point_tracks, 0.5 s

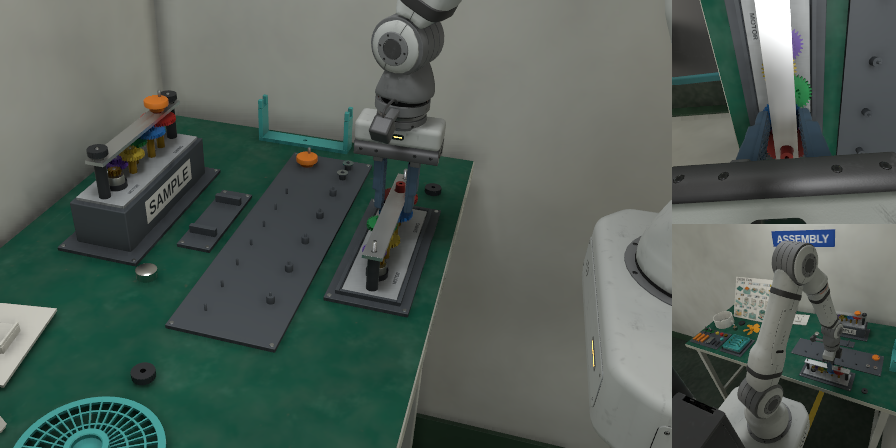R 80 -33 978, -3 84 54, -96 -17 21, 30. Base. Camera 568, 3 -84 -54
0: (400.2, 118.7, 0.913)
1: (411.3, 201.9, 0.973)
2: (375.6, 196.0, 0.983)
base: (0.000, 0.000, 0.000)

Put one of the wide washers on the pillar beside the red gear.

0: (400.5, 105.6, 0.905)
1: (413.1, 190.6, 0.964)
2: (374.4, 184.1, 0.976)
